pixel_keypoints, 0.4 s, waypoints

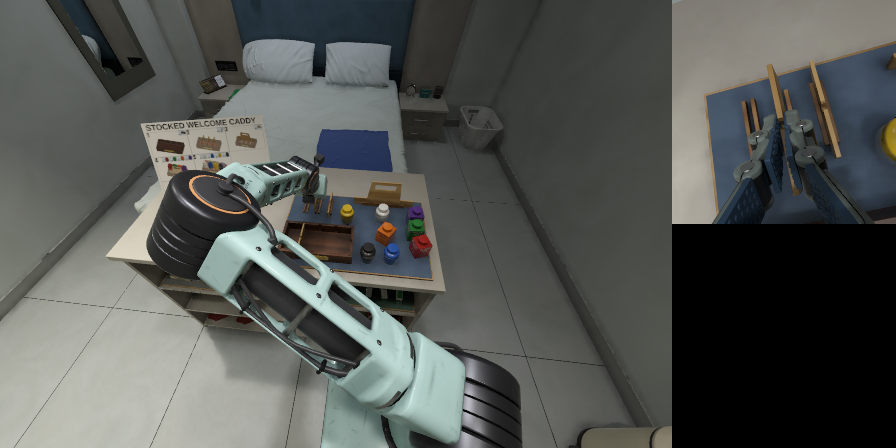R -68 -100 873, 5 7 100, 99 9 -6, 4. Base. Camera 1479, 0 -64 -76

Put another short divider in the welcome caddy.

R472503348477507370481508370 B500500500
